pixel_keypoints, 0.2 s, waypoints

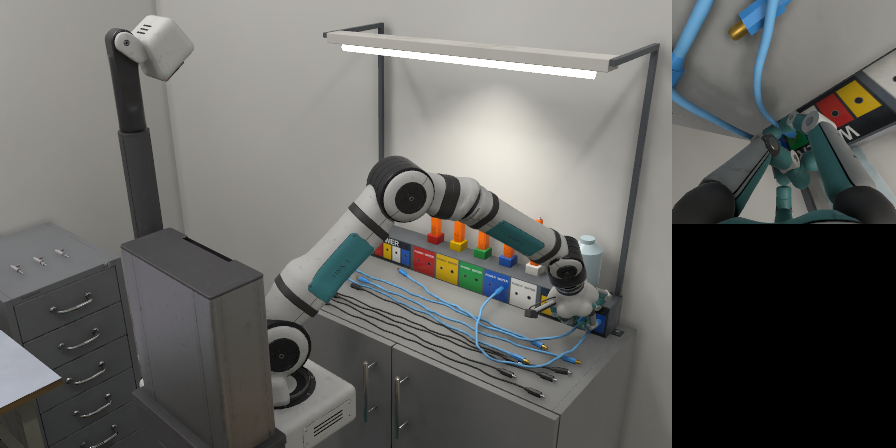R 552 222 1553, 37 61 70, 55 -75 37, 39, tips 0 28 100, 8 -6 143, 16 22 108, -16 22 108, -8 -6 143. Base. Camera 875, -3 -92 -39

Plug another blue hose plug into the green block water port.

R734600502736656503748621503t500500500i480509484m500500500r500500500l520508484 B500500500
